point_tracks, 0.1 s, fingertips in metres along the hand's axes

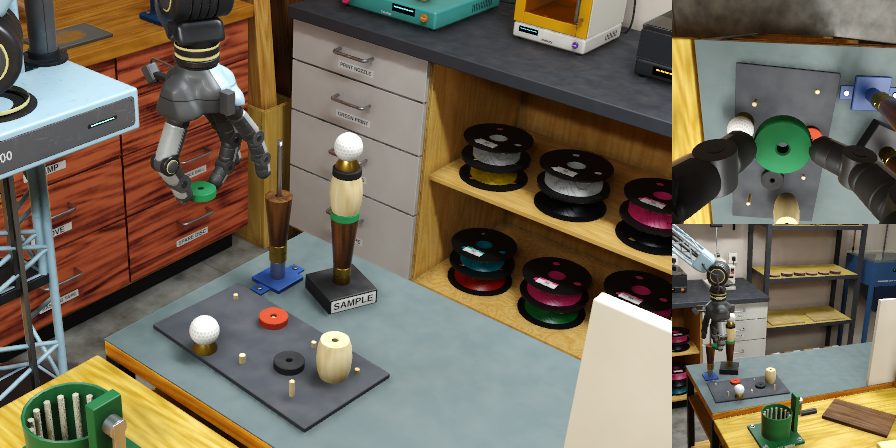R -190 -61 1419, -4 87 49, 65 -35 67, 37, tips 0 -32 176, 30 95 177, 0 28 178, -30 94 176. Base. Camera 1760, 4 -87 -49
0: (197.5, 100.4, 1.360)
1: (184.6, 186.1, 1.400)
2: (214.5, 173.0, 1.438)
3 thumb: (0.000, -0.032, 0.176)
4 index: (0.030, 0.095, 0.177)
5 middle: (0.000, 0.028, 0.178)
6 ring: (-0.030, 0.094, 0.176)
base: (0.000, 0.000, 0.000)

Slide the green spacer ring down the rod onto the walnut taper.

0: (209.6, 56.5, 1.344)
1: (199.8, 143.0, 1.388)
2: (221.3, 133.8, 1.418)
3 thumb: (0.000, -0.022, 0.173)
5 middle: (0.000, 0.015, 0.174)
